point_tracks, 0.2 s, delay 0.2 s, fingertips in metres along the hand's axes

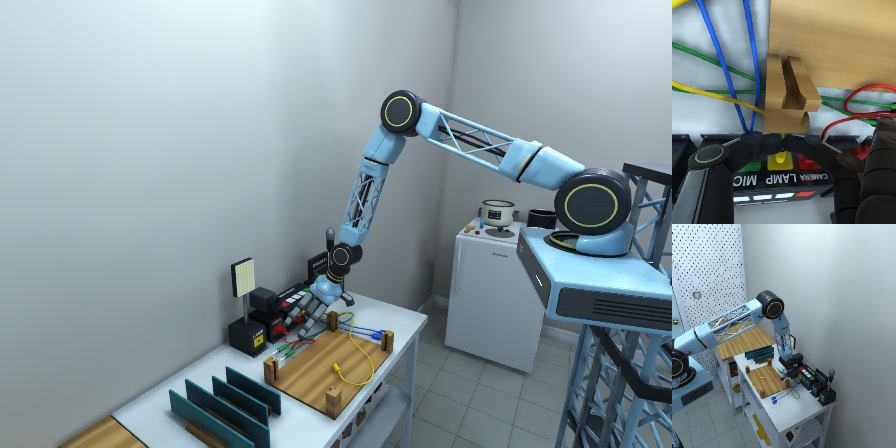R -83 327 1279, -43 83 36, -46 14 -88, 0, tips 0 -13 158, 30 120 162, 0 8 161, -30 119 162. Camera 710, 1 -96 -28
0: (325.6, 290.1, 1.236)
1: (312.8, 315.2, 1.288)
2: (309.9, 317.3, 1.270)
3 thumb: (0.000, -0.013, 0.158)
4 index: (0.030, 0.120, 0.162)
5 middle: (0.000, 0.008, 0.161)
6 ring: (-0.030, 0.119, 0.162)

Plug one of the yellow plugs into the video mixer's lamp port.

0: (324.3, 289.5, 1.240)
1: (311.6, 314.5, 1.292)
2: (308.6, 316.6, 1.274)
3 thumb: (0.000, -0.008, 0.156)
4 index: (0.030, 0.120, 0.161)
5 middle: (0.000, 0.002, 0.157)
6 ring: (-0.030, 0.115, 0.164)
